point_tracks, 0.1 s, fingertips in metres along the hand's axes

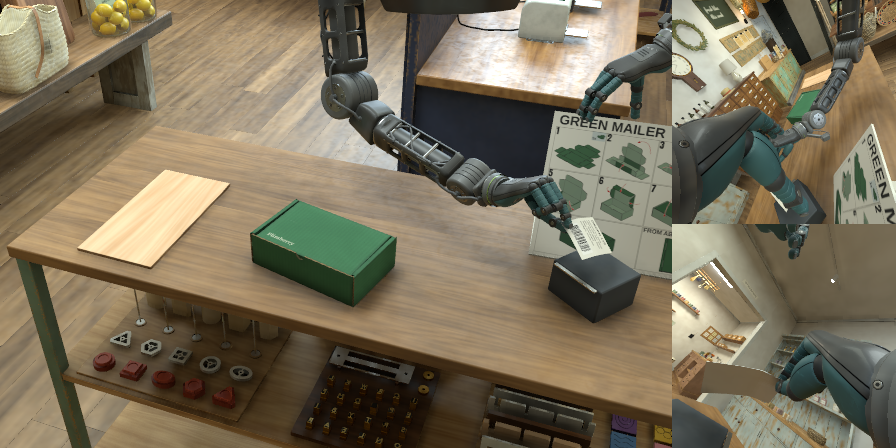R 412 0 1336, 53 76 -37, 26 -56 -78, 0, tips 15 41 124, 17 52 125, 7 44 63, -10 42 56. L 509 -208 1377, -17 84 52, 95 -1 31, 96, tips 15 12 123, 21 -104 125, 4 -106 125, -13 -106 121. Base. Camera 1776, 1 -82 -57
0: (521.8, 174.1, 1.380)
1: (560.6, 226.3, 1.344)
2: (566.2, 220.0, 1.328)
3 thumb: (0.015, 0.041, 0.124)
4 index: (0.017, 0.052, 0.125)
5 middle: (0.007, 0.044, 0.063)
6 ring: (-0.010, 0.042, 0.056)
10: (632.9, 49.0, 1.315)
11: (634.3, 112.2, 1.396)
12: (582.2, 109.7, 1.359)
13 thumb: (0.015, 0.012, 0.123)
14 index: (0.021, -0.104, 0.125)
15 middle: (0.004, -0.106, 0.125)
16 ring: (-0.013, -0.106, 0.121)
base: (0.000, 0.000, 0.000)

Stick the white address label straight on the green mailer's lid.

0: (521.9, 171.6, 1.377)
1: (561.0, 223.7, 1.340)
2: (566.5, 217.3, 1.324)
3 thumb: (0.016, 0.050, 0.120)
4 index: (0.018, 0.041, 0.121)
5 middle: (0.006, 0.044, 0.063)
10: (632.7, 49.0, 1.315)
11: (634.2, 112.2, 1.396)
12: (582.1, 109.7, 1.359)
13 thumb: (0.015, 0.013, 0.123)
14 index: (0.021, -0.106, 0.124)
